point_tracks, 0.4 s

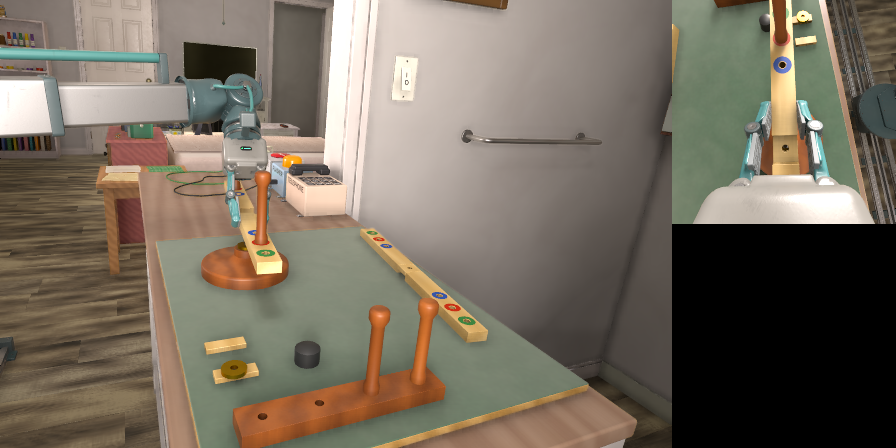R -138 -13 744, 15 91 -39, -95 3 -31, 31. Camera 353, 7 -95 -31
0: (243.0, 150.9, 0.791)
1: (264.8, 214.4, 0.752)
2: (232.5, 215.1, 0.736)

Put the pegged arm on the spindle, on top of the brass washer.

0: (243.1, 164.3, 0.798)
1: (255.1, 228.2, 0.755)
2: (242.6, 228.6, 0.748)
